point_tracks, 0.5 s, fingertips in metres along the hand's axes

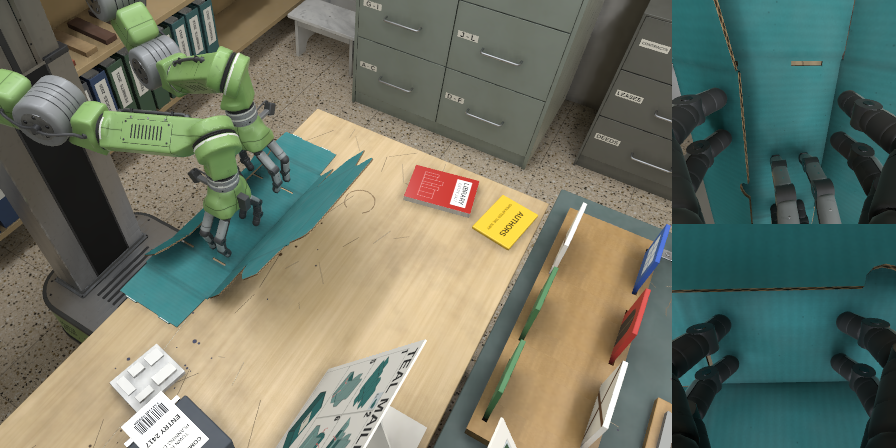R -209 16 1169, 0 64 77, 53 -65 54, 79, tips 19 -47 147, 18 48 147, -18 47 146, -18 -47 147. L -157 -103 1215, 16 70 69, 83 28 -48, 83, tips 19 48 147, 18 -51 146, -18 -52 146, -18 48 147. Base. Camera 934, 1 -64 -77
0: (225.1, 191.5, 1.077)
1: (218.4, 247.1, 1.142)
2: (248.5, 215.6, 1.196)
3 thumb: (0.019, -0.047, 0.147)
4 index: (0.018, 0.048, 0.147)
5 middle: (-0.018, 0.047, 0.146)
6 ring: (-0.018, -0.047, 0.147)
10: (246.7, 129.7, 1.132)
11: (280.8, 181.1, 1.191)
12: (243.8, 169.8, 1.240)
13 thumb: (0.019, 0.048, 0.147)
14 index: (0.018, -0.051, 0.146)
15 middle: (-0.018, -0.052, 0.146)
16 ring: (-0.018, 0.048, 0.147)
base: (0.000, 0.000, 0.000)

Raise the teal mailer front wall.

0: (225.2, 196.3, 1.087)
1: (218.1, 250.8, 1.153)
2: (247.4, 219.7, 1.207)
4 index: (0.018, 0.047, 0.147)
6 ring: (-0.018, -0.045, 0.147)
10: (239.6, 123.6, 1.131)
11: (272.5, 174.3, 1.191)
12: (240.2, 165.4, 1.235)
14 index: (0.018, -0.038, 0.147)
15 middle: (-0.018, -0.037, 0.146)
